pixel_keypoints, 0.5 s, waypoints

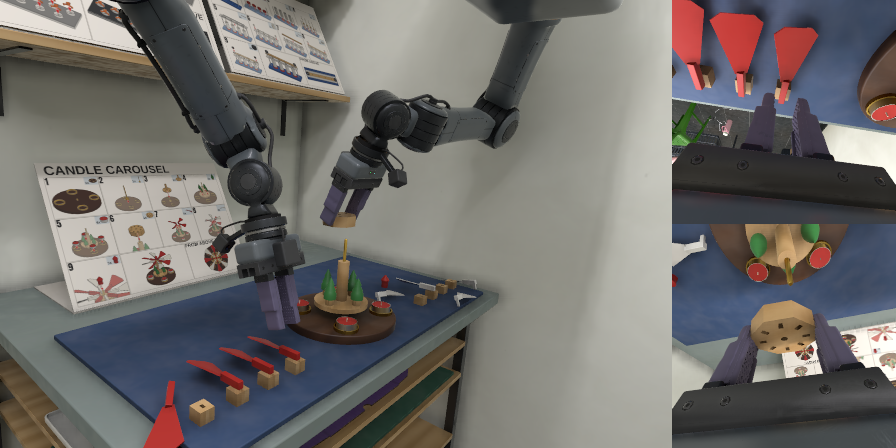R 8 -18 843, -38 82 42, -64 10 -76, 61. L -80 143 659, 20 98 -2, 61 -11 78, 22. Base. Camera 1203, 7 -98 -19

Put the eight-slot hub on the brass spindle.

R539417463522496463500503468 L431523500 B500500500
